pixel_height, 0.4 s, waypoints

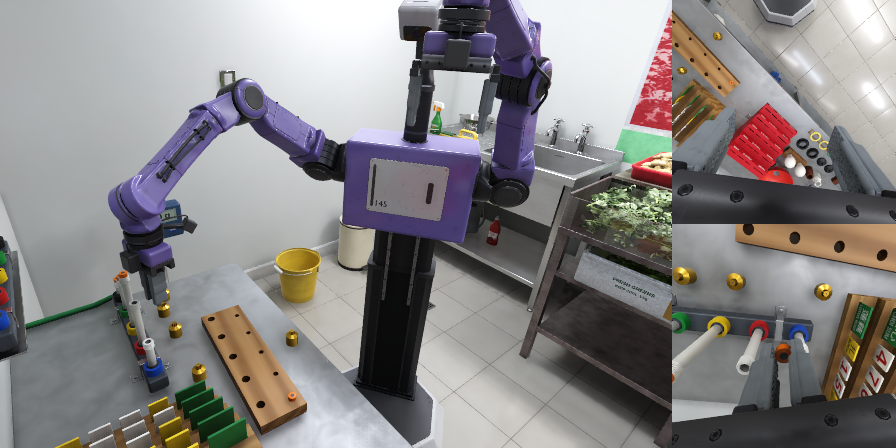R -346 506 664, 0 100 0, 81 0 -59, 16. L 176 123 622, 0 100 0, 96 0 -28, 94. Base. Camera 704, 2 44 90, 100 -4 0

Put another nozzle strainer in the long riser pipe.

R128281220500501501498 L445119581 B500500500
